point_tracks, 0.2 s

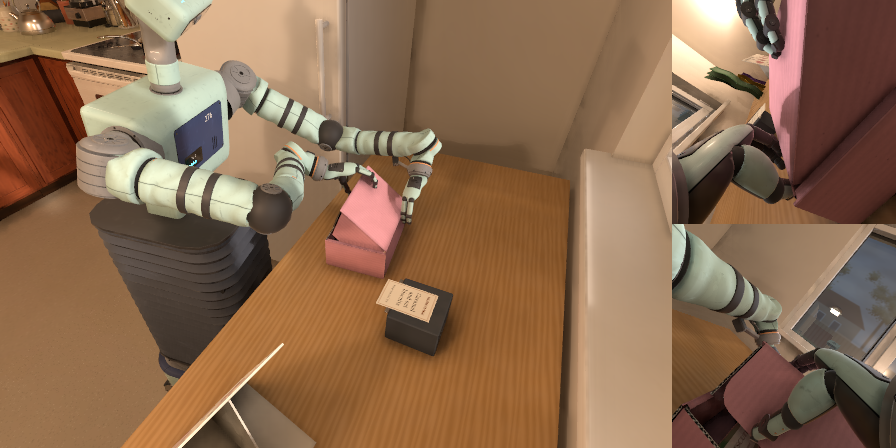R 70 -97 1023, 57 60 56, 81 -32 -49, 65, tips 14 -1 106, 18 77 106, 4 77 105. L 197 -18 1048, 0 88 48, 34 -45 83, 22, tips 13 -22 104, 18 -56 105, 4 -57 105. Base. Camera 1497, -2 -77 -63
0: (335.4, 155.7, 0.955)
1: (347.8, 192.5, 1.043)
2: (374.6, 181.0, 1.002)
3: (0.014, -0.001, 0.106)
4: (0.018, 0.077, 0.106)
5: (0.004, 0.077, 0.105)
10: (410.6, 175.4, 0.991)
11: (408.0, 213.1, 1.066)
12: (405.2, 219.7, 1.031)
13: (0.013, -0.022, 0.104)
14: (0.018, -0.056, 0.105)
15: (0.004, -0.057, 0.105)
base: (0.000, 0.000, 0.000)

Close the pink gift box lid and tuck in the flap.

0: (332.9, 158.4, 0.963)
1: (348.2, 194.4, 1.047)
2: (372.8, 182.2, 1.006)
3: (0.013, 0.001, 0.106)
4: (0.018, 0.075, 0.106)
5: (0.004, 0.076, 0.105)
10: (410.3, 175.5, 0.991)
11: (407.7, 213.1, 1.066)
12: (404.9, 219.7, 1.031)
14: (0.017, -0.056, 0.105)
15: (0.003, -0.057, 0.105)
